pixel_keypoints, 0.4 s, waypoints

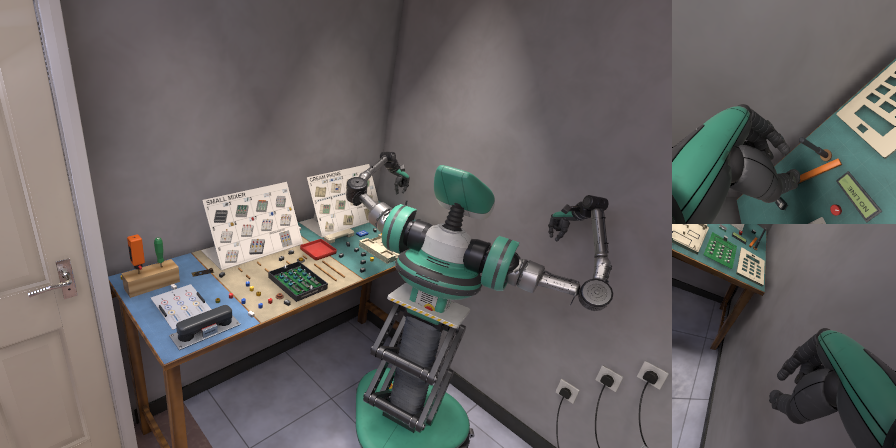R 859 48 1770, -8 88 48, -29 -48 83, 5, tips 15 32 124, 15 62 126, 7 44 74, -10 40 66, -21 39 59. L 339 -171 2368, -8 89 45, -86 16 -48, 11, tips 15 -28 124, 15 -65 125, 7 -44 74, -10 -40 66, -21 -39 60. Base. Camera 1065, 8 -89 -45

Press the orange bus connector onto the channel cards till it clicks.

R726476500719520497713513503t500500500i500499500m500500500r500500500l500500500 L561437536556468536560467535t500500500i500500500m500500500r500500499l501500499
